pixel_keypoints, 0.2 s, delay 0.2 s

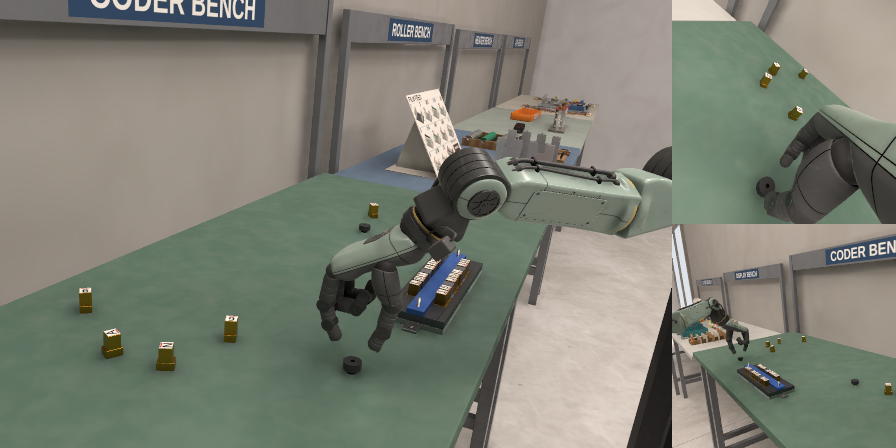R 26 151 859, -9 95 31, -93 -18 30, 22, tips 19 27 149, 20 84 150, 8 52 89, -13 48 80. Base. Camera 1323, 9 -95 -31

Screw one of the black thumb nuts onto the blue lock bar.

R526554505529680505505671503t500500500i500500501m500501500r500500499 B500500500
